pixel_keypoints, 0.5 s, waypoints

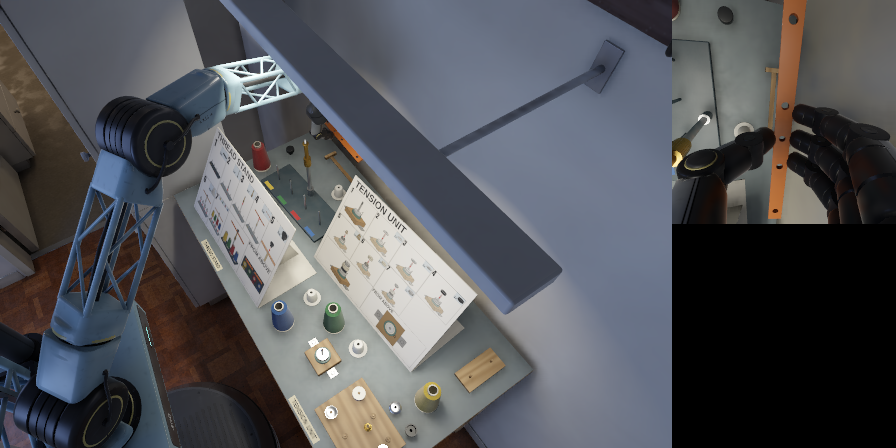R -3 -277 1322, 18 32 93, 78 -62 6, 14, tips 0 -21 176, 30 17 178, 0 16 178, -30 14 178. Base. Camera 1982, -2 -55 -83

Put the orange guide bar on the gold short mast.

R482301423484354422490347425t500508497i500496499m500497499r500495498 B500500500
